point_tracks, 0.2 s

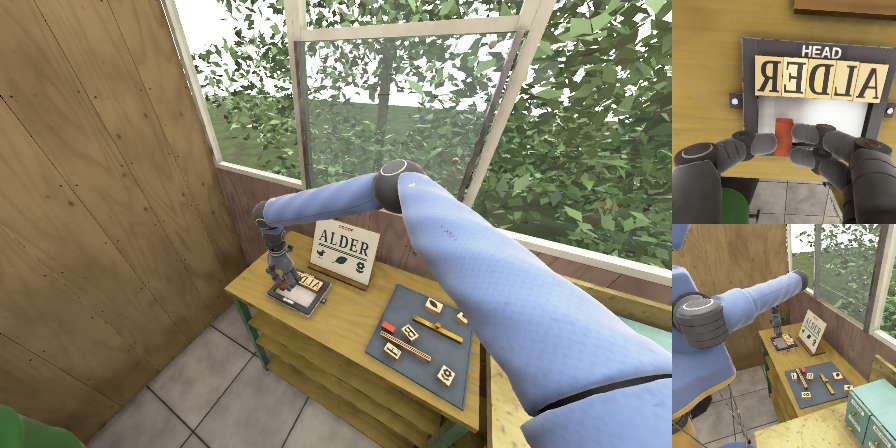R -215 251 940, 0 81 58, 88 27 -38, 15, tips 0 -20 159, 15 18 160, -15 18 160. Camera 1657, 0 -81 -58
0: (279.6, 262.6, 0.870)
1: (280.5, 281.3, 0.946)
2: (287.1, 284.4, 0.933)
3: (0.000, -0.020, 0.159)
4: (0.015, 0.018, 0.160)
5: (-0.015, 0.018, 0.160)

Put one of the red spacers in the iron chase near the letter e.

0: (278.9, 263.7, 0.869)
1: (281.8, 282.6, 0.945)
2: (285.6, 284.4, 0.937)
3: (0.000, -0.015, 0.156)
4: (0.015, 0.014, 0.158)
5: (-0.015, 0.014, 0.158)
